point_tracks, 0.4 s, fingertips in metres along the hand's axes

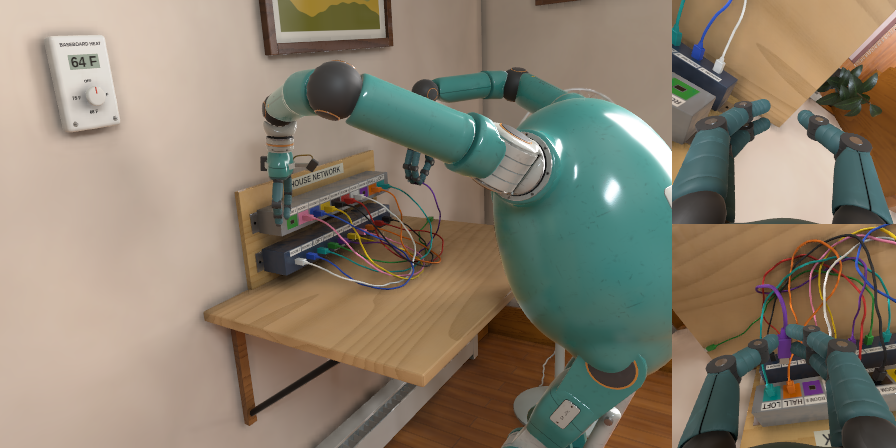R 232 -128 1613, -2 94 34, -71 22 -66, 9, tips 0 -14 145, 12 10 147, -12 14 147. L -124 -19 1288, -2 95 32, -5 31 -95, 30, tips 0 24 146, 12 -23 147, -12 -23 146. Base. Camera 553, -9 -96 -27
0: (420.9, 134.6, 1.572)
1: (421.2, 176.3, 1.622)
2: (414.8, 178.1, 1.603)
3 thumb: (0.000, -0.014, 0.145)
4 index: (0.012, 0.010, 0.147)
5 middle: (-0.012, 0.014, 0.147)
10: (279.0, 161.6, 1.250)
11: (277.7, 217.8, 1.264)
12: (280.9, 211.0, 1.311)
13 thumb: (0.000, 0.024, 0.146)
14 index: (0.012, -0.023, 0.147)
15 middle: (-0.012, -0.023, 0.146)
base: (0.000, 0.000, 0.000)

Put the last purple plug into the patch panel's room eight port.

0: (395.8, 137.9, 1.604)
1: (393.7, 179.9, 1.642)
2: (390.2, 180.8, 1.626)
3 thumb: (0.000, -0.002, 0.140)
4 index: (0.012, 0.000, 0.143)
5 middle: (-0.012, 0.003, 0.143)
10: (258.6, 165.7, 1.199)
11: (258.4, 224.3, 1.211)
12: (259.3, 217.4, 1.259)
13 thumb: (0.000, 0.025, 0.145)
14 index: (0.012, -0.023, 0.146)
